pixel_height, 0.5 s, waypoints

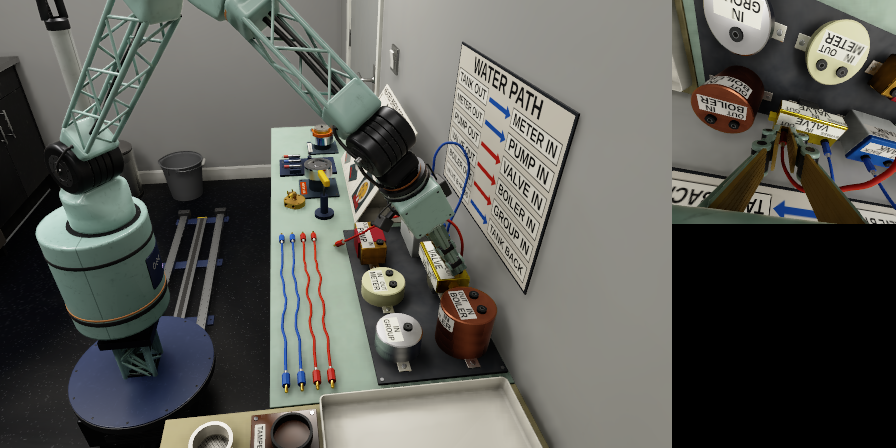R 239 583 749, 50 85 17, -29 -2 96, 14. Camera 701, 0 55 84, 100 0 0

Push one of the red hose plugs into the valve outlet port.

R450268098500500503486
